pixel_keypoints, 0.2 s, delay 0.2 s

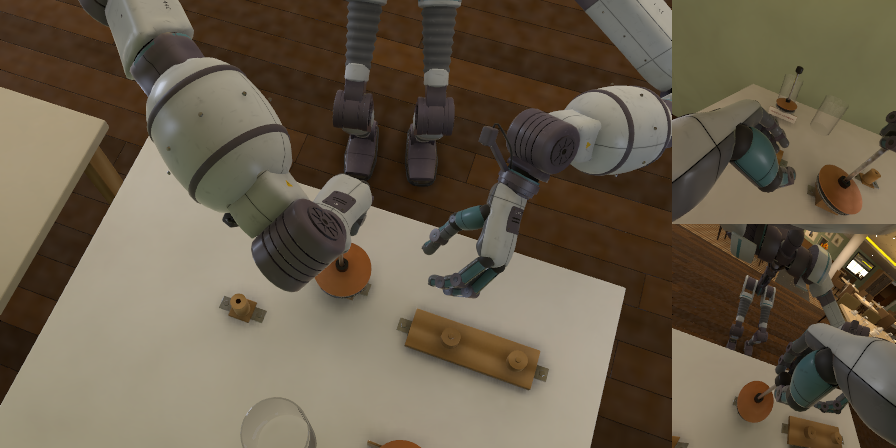R 4 13 1045, 2 40 92, 53 -78 33, 17, tips 21 38 153, 34 77 154, 8 76 154. L 163 63 1123, -71 41 57, -18 -89 41, 36, tips 21 -29 153, 30 -86 154, 6 -86 154. Base. Camera 2011, -4 -40 -92

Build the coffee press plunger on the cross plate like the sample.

R497459500493512506508510495t503515496i498492497m500494498 L661513500594533500603581500t500499500i500500500m500500500 B500500500
